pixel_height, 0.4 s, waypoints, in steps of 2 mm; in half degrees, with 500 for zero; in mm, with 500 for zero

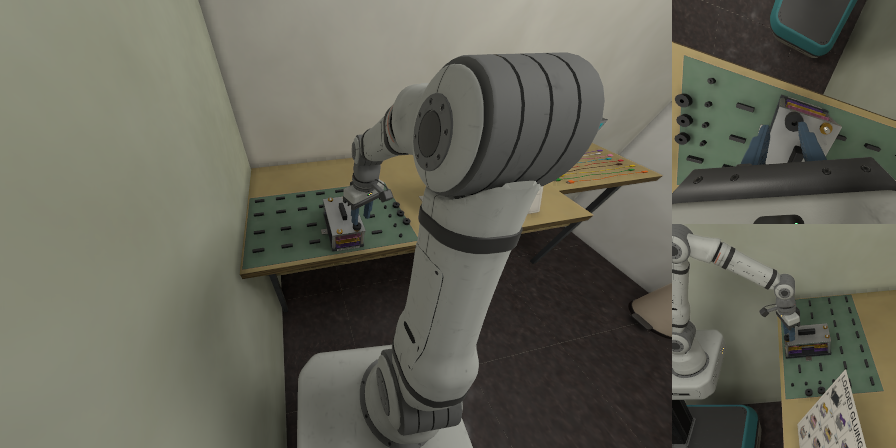R 77 482 501, -1 100 0, -81 0 -58, 38. Camera 1456, 0 72 70, 100 0 0

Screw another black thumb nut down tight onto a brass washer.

R374204487500413499500
